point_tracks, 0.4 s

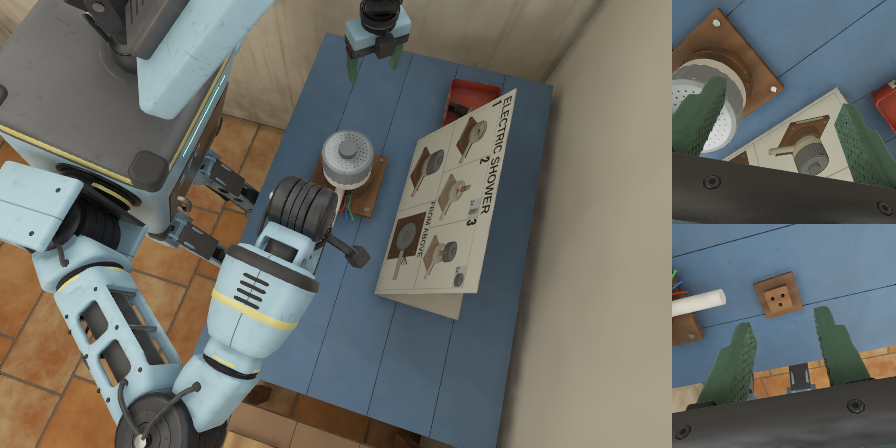R -38 53 708, 1 35 94, -31 89 -33, 44. L 76 -319 832, 1 34 94, 93 -35 12, 81. Base. Camera 920, -1 -34 -94
0: (308.0, 230.3, 0.596)
1: (319.1, 236.7, 0.719)
2: (307.3, 270.0, 0.698)
10: (377.4, 20.8, 0.719)
11: (394.3, 60.6, 0.838)
12: (349.4, 75.7, 0.825)
base: (0.000, 0.000, 0.000)

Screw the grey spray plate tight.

done
